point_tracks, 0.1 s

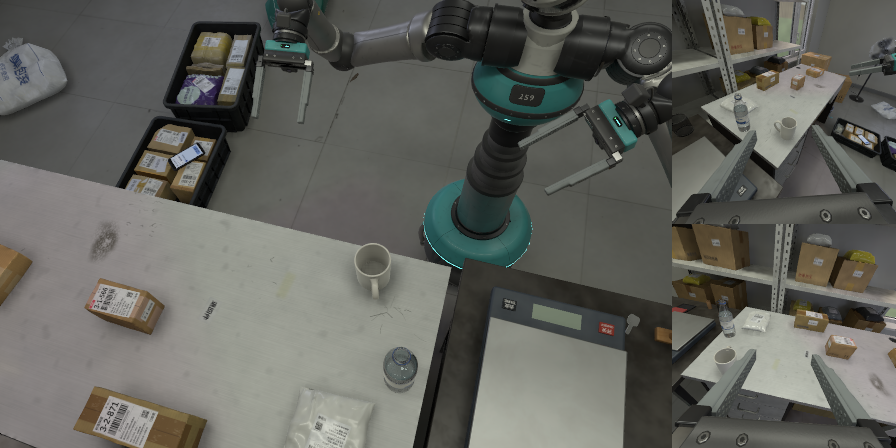R -112 -213 934, -14 99 -2, -98 -14 12, 80. L 341 -98 804, -83 46 33, -36 -88 32, 80. Camera 1274, -9 -47 -88
0: (286.1, 53.1, 0.936)
1: (302.4, 116.5, 0.928)
2: (252.7, 110.9, 0.940)
10: (610.6, 127.5, 0.765)
11: (523.6, 140.2, 0.820)
12: (553.0, 190.2, 0.788)

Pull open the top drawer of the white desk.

0: (287.8, 60.2, 0.952)
1: (303.8, 122.6, 0.944)
2: (254.9, 117.0, 0.956)
10: (606.1, 134.6, 0.781)
11: (521.0, 146.6, 0.836)
12: (549.7, 195.9, 0.804)
